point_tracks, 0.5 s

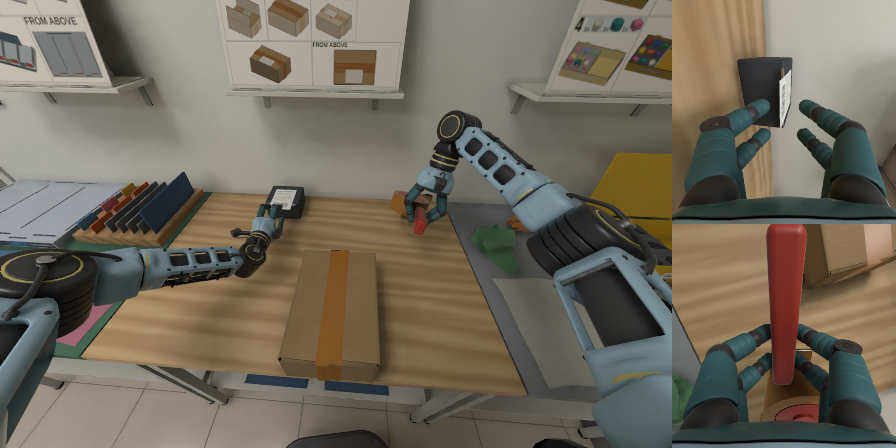R 216 -18 594, -23 85 47, -93 -34 15, 15, tips 19 -16 130, 19 15 130, -19 14 131, -19 -17 131. L -198 -33 731, 7 -54 84, 1 -84 -55, 30, tips 19 23 132, 19 -23 132, -19 -23 131, -19 24 132. Base. Head -6 43. Camera 565, 0 -73 -68
0: (437.5, 172.6, 0.538)
1: (423.8, 218.5, 0.591)
2: (410.6, 214.0, 0.597)
3: (0.019, -0.016, 0.130)
4: (0.019, 0.015, 0.130)
5: (-0.019, 0.014, 0.131)
6: (-0.019, -0.017, 0.131)
10: (261.1, 234.7, 0.631)
11: (272.8, 206.2, 0.718)
12: (274.9, 219.4, 0.745)
13: (0.019, 0.023, 0.132)
14: (0.019, -0.023, 0.132)
15: (-0.019, -0.023, 0.131)
16: (-0.019, 0.024, 0.132)
base: (0.000, 0.000, 0.000)
head: (-0.099, 0.749)

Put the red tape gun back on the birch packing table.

0: (435.5, 184.0, 0.561)
1: (423.2, 223.1, 0.632)
2: (415.8, 221.9, 0.633)
3: (0.019, 0.005, 0.121)
4: (0.020, -0.021, 0.107)
5: (-0.019, -0.022, 0.105)
6: (-0.018, 0.022, 0.104)
10: (263.5, 233.5, 0.649)
11: (274.4, 204.9, 0.733)
12: (276.6, 217.6, 0.762)
16: (-0.019, 0.024, 0.131)
head: (-0.097, 0.752)
